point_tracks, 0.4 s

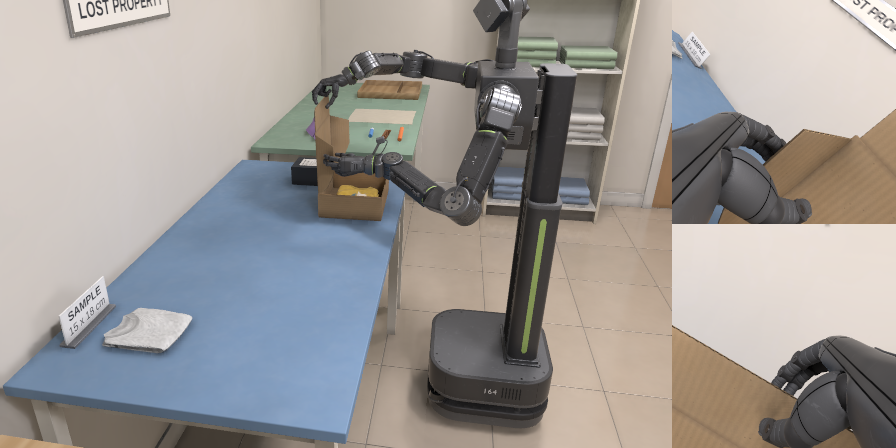R -48 -412 1976, -36 91 19, -93 -37 0, 26, tips 13 20 104, 20 58 105, 6 59 105, -9 34 56, -18 33 50. L -12 -219 1878, -67 -31 68, 74 -29 60, 35, tips 13 -16 105, 19 -64 105, 5 -63 105, -8 -34 56, -18 -33 50. Base. Camera 821, -1 -91 -42
0: (333.7, 68.5, 1.953)
1: (327.3, 104.9, 1.976)
2: (314.8, 99.9, 1.976)
3: (0.013, 0.020, 0.104)
4: (0.020, 0.058, 0.105)
5: (0.006, 0.059, 0.105)
6: (-0.009, 0.034, 0.056)
7: (-0.018, 0.033, 0.050)
10: (356.9, 164.3, 1.796)
11: (337.6, 153.6, 1.894)
12: (324.9, 157.4, 1.861)
13: (0.013, -0.016, 0.105)
14: (0.019, -0.064, 0.105)
15: (0.005, -0.063, 0.105)
16: (-0.008, -0.034, 0.056)
17: (-0.018, -0.033, 0.050)
base: (0.000, 0.000, 0.000)

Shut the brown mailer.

0: (333.9, 69.2, 1.954)
1: (325.9, 104.8, 1.977)
2: (317.0, 101.3, 1.977)
3: (0.013, 0.026, 0.105)
4: (0.020, 0.050, 0.105)
5: (0.005, 0.050, 0.105)
7: (-0.018, 0.032, 0.049)
10: (357.0, 164.3, 1.796)
11: (337.6, 153.6, 1.894)
12: (324.9, 157.4, 1.861)
13: (0.012, -0.015, 0.105)
14: (0.019, -0.063, 0.105)
16: (-0.008, -0.034, 0.055)
17: (-0.017, -0.033, 0.050)
